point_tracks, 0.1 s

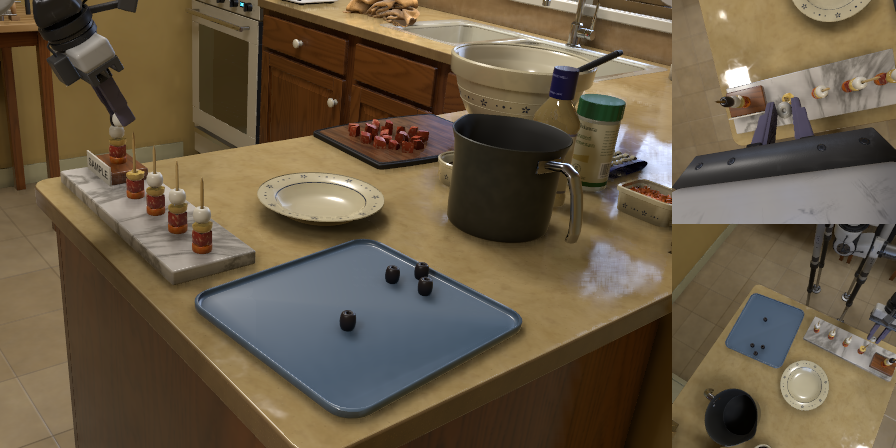R -302 -156 1066, 31 71 63, 60 37 -71, 21. Camera 466, 7 -91 -41
0: (74.5, 37.3, 0.991)
1: (113.6, 107.7, 1.081)
2: (125.4, 115.5, 1.052)

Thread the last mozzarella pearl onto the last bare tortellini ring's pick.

0: (79.1, 37.4, 0.994)
1: (118.0, 107.8, 1.084)
2: (129.3, 115.2, 1.056)
